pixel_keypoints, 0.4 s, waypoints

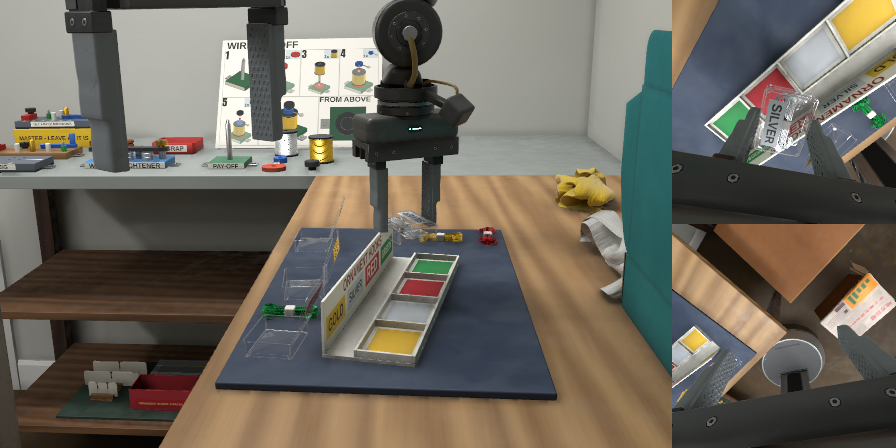R -84 -54 461, 2 96 27, -64 22 -74, 110. L 80 -7 883, 2 96 27, -93 12 -34, 50. Camera 1138, -2 -96 -27

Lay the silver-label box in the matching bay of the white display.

R345097500 L572380439542540462601545419
